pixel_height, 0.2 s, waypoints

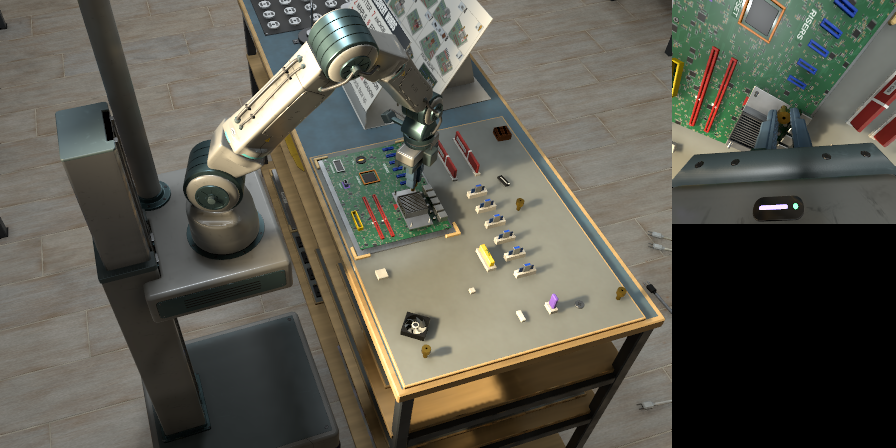R 176 1182 1177, 0 100 0, 60 0 80, 16. Base. Camera 1257, 0 75 66, 100 1 0

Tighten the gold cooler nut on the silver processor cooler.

R413179074499562501484 B500500500
